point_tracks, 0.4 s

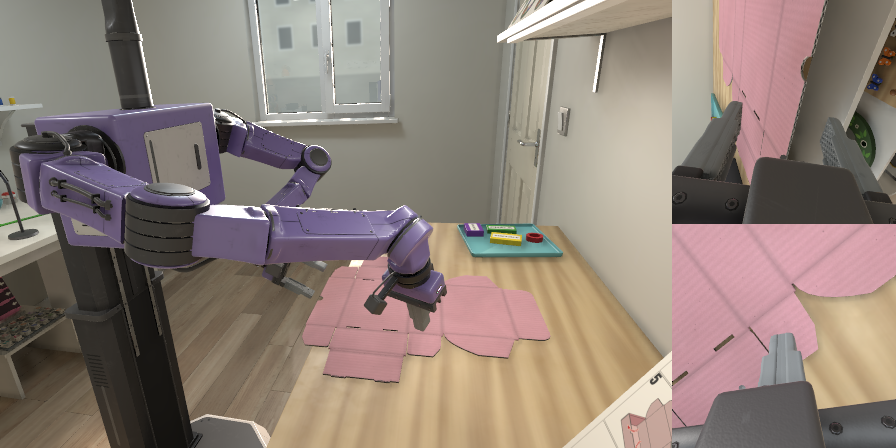R 157 178 759, 26 77 59, 77 20 -61, 0. L -52 136 1008, 89 44 -6, -39 83 40, 72. Base. Camera 1305, -5 -94 -33
0: (410.6, 274.5, 0.689)
1: (415.9, 317.9, 0.765)
2: (425.6, 321.7, 0.753)
10: (270.3, 256.7, 1.016)
11: (307.0, 293.2, 1.026)
12: (320.8, 263.7, 0.990)
base: (0.000, 0.000, 0.000)

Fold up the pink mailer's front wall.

0: (420.0, 268.6, 0.696)
1: (418.0, 310.5, 0.778)
2: (428.7, 312.3, 0.770)
10: (270.4, 257.4, 1.017)
11: (307.2, 293.7, 1.027)
12: (320.8, 264.3, 0.991)
